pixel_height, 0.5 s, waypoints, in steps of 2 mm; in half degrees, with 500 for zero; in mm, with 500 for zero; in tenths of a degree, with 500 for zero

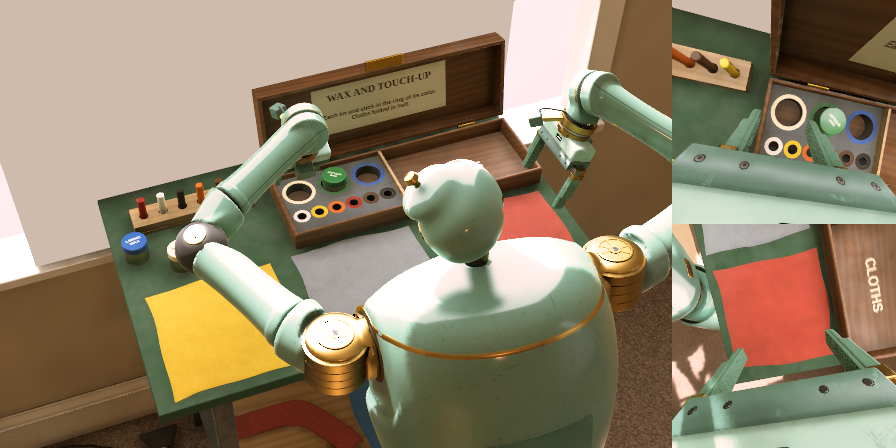R 375 1337 1407, -33 94 -11, -34 -1 94, 110. L -105 1371 1472, -14 91 40, 94 0 33, 62. Base. Camera 2272, -1 72 70, 100 2 0

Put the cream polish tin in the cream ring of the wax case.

R543181468500500500500 L232202450499500500503
